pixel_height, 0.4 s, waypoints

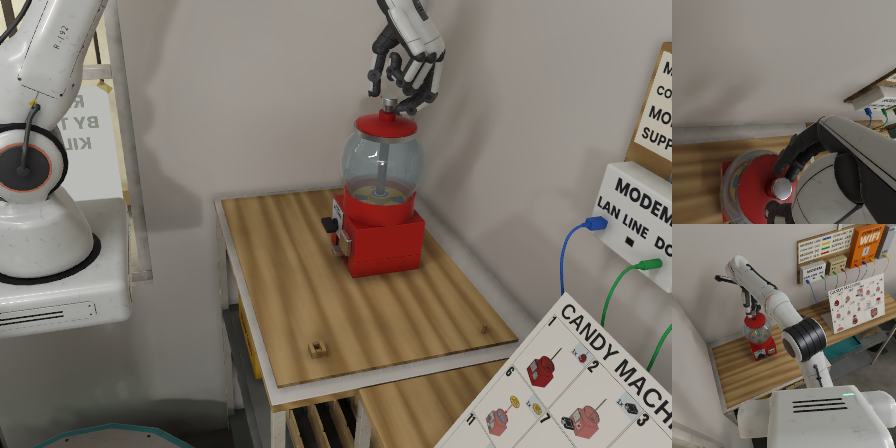R 118 342 1055, -31 94 12, 86 34 -38, 38, tips 21 37 176, 34 96 178, 9 96 178, -14 57 93, -30 55 84. Base. Camera 701, 3 51 86, 100 -5 0

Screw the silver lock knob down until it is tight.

R389094360502416499499t499500500i500500500m500500500r500500500l500500500 B500500500
